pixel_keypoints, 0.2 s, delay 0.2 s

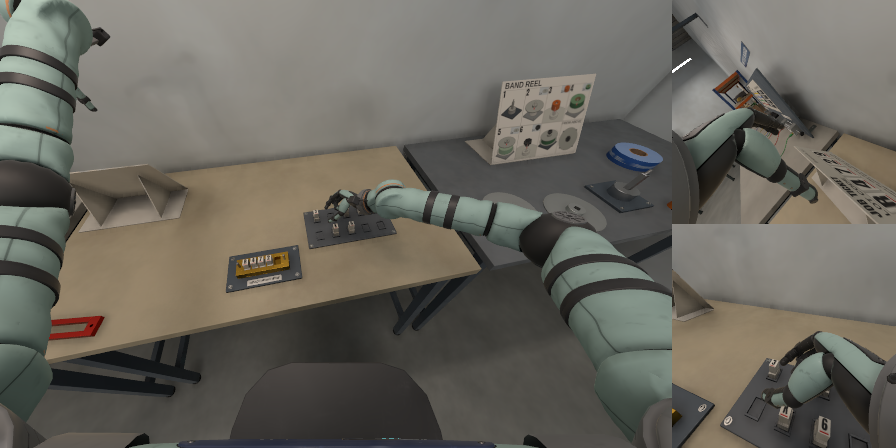R -20 -33 653, -68 57 46, -21 -75 62, 26, tips 13 13 104, 13 66 105, 6 36 62. L -578 -266 475, -29 45 84, 95 24 20, 81, tips 13 10 103, 18 -89 104, 3 -89 105. Base. Head 0 47. Camera 1429, 0 -64 -77

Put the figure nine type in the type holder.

R542424562515470559511456557t500500500i500500500m500500500 L176214500t500500500
